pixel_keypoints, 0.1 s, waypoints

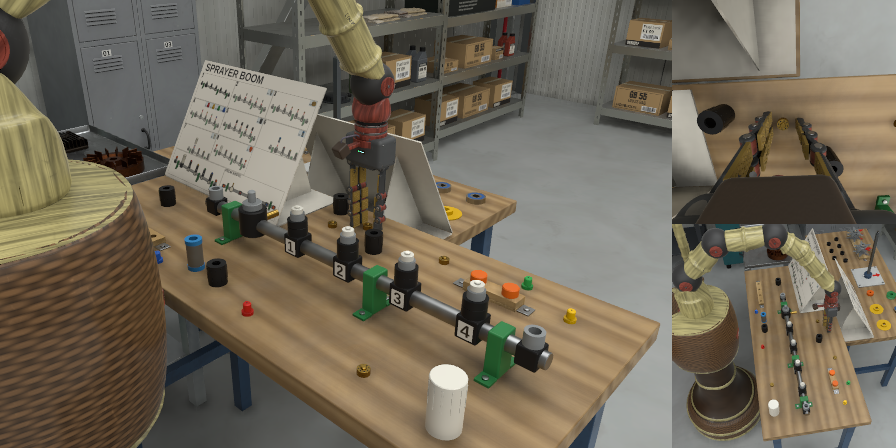R 66 -11 1253, 0 90 43, 72 30 -63, 38. Base. Camera 558, 0 -90 -43

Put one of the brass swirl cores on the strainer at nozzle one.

R533408500528488491535493510 B500499500
